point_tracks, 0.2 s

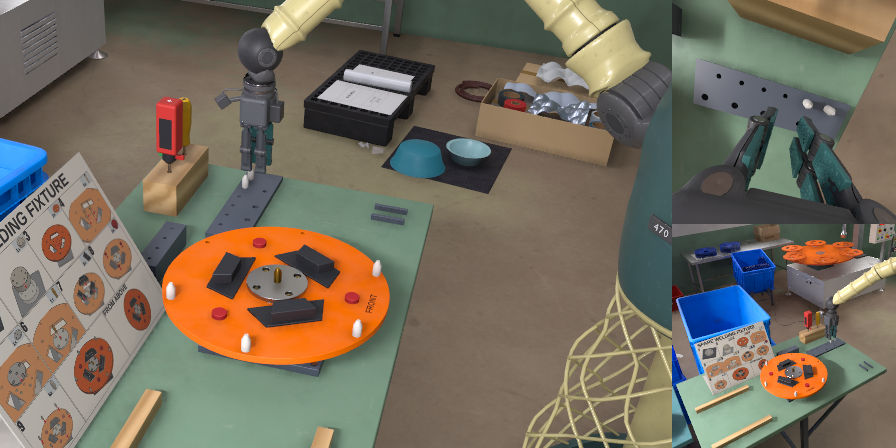R -162 -132 1781, -8 86 50, 21 -47 85, 29. Base. Camera 911, 9 -86 -51
0: (257.6, 103.6, 1.722)
1: (252.2, 163.3, 1.761)
2: (259.1, 153.5, 1.802)
base: (0.000, 0.000, 0.000)

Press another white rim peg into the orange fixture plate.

0: (249.6, 104.8, 1.751)
1: (243.9, 163.3, 1.791)
2: (250.9, 153.6, 1.832)
